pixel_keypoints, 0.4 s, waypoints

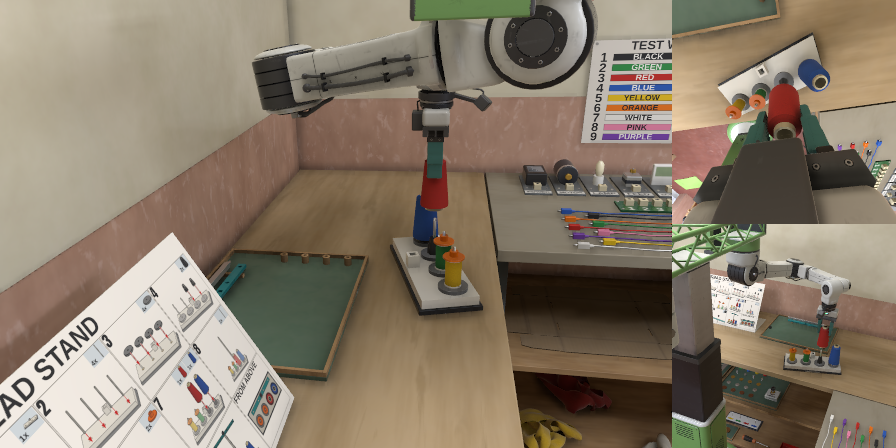R 197 -112 1111, 4 93 37, 17 -38 91, 45. Base. Camera 548, -4 -92 -38

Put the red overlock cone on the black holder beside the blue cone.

R599361515597455519597442510 B500500500
